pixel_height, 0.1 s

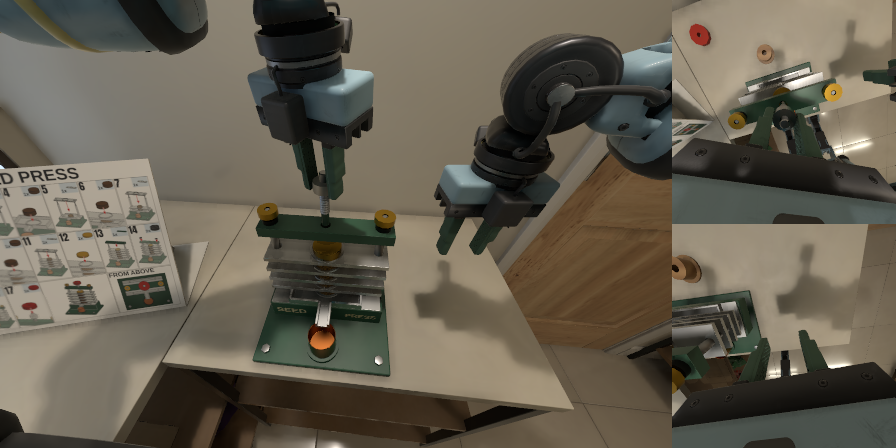R 188 250 229, 0 100 0, 100 0 1, 41. L -17 153 247, 8 99 11, 81 0 -58, 29. Base. Head 5 42. Camera 450, 0 67 74, 100 0 0

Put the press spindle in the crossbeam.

R460244200 L322183296500500500491 B500500500
